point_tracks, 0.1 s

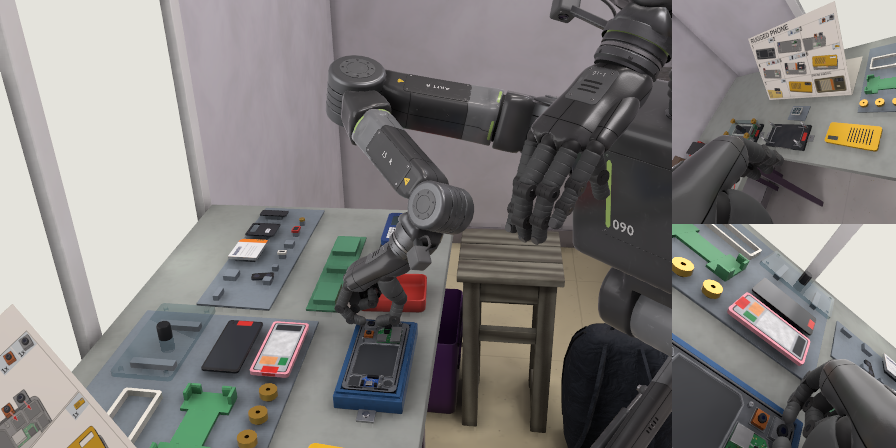R 54 156 1100, 7 90 43, -97 -3 22, 6, tips 17 32 106, 18 61 108, 6 45 63, -10 43 56, -22 42 51. L 222 -18 711, 7 89 45, 84 -30 46, 96, tips 15 12 123, 21 -106 124, 4 -106 125, -13 -107 122, -28 -104 102. Base. Camera 660, -7 -89 -45
0: (366.6, 256.0, 1.048)
1: (378.6, 326.0, 1.097)
2: (362.0, 324.9, 1.103)
3: (0.017, 0.032, 0.106)
4: (0.018, 0.061, 0.108)
5: (0.006, 0.045, 0.063)
6: (-0.010, 0.043, 0.056)
7: (-0.022, 0.042, 0.051)
10: (569.2, 85.3, 0.657)
11: (599.6, 188.2, 0.738)
12: (517.8, 222.0, 0.684)
13: (0.015, 0.012, 0.123)
14: (0.021, -0.106, 0.124)
15: (0.004, -0.106, 0.125)
16: (-0.013, -0.107, 0.122)
17: (-0.028, -0.104, 0.102)
base: (0.000, 0.000, 0.000)

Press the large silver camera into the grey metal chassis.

0: (367.5, 265.8, 1.056)
1: (378.1, 334.6, 1.106)
2: (365.3, 333.7, 1.111)
3: (0.018, 0.044, 0.100)
4: (0.020, 0.047, 0.101)
6: (-0.010, 0.042, 0.056)
10: (570.0, 85.1, 0.658)
11: (600.4, 188.0, 0.738)
12: (518.7, 221.8, 0.685)
